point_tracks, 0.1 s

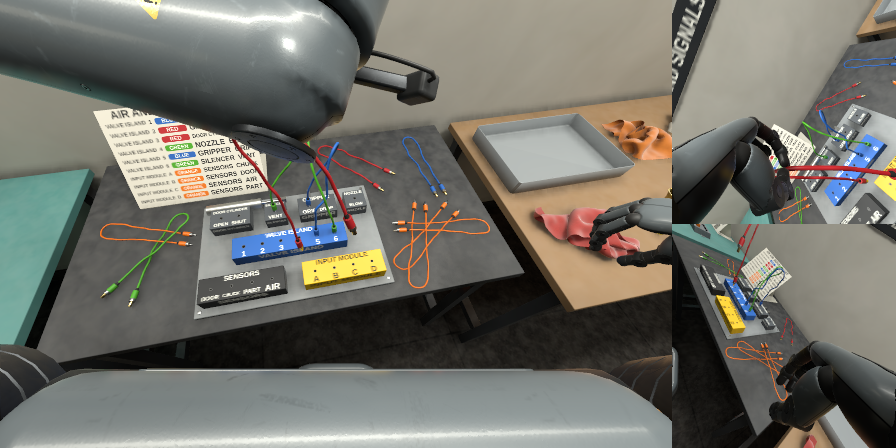R 474 45 451, 1 53 85, -64 -65 41, 24, tips 17 26 124, 25 67 125, 6 67 125, -14 68 121. L -62 -116 348, -34 52 78, 5 84 -54, 0, tips 17 -36 108, 24 -52 109, 6 -45 64, -14 -43 56. Base. Head 0 57. Camera 715, 0 -54 -84
0: (692.8, 208.8, 0.349)
1: (627.1, 258.5, 0.442)
2: (599.1, 240.6, 0.460)
3: (0.017, 0.026, 0.124)
4: (0.025, 0.067, 0.125)
5: (0.006, 0.067, 0.125)
6: (-0.014, 0.068, 0.121)
10: (313.7, 36.8, 0.254)
11: (287.7, 139.6, 0.342)
12: (288.5, 129.6, 0.353)
13: (0.017, -0.036, 0.108)
14: (0.024, -0.052, 0.109)
15: (0.006, -0.045, 0.064)
16: (-0.014, -0.043, 0.056)
base: (0.000, 0.000, 0.000)
head: (-0.001, 0.999)

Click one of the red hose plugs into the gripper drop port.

0: (691.8, 208.4, 0.350)
1: (626.0, 257.9, 0.443)
2: (598.3, 240.1, 0.461)
4: (0.025, 0.066, 0.125)
6: (-0.015, 0.068, 0.121)
10: (357.0, 53.8, 0.250)
11: (320.3, 154.1, 0.338)
12: (319.8, 143.5, 0.349)
13: (0.019, -0.043, 0.105)
14: (0.023, -0.045, 0.105)
16: (-0.013, -0.043, 0.056)
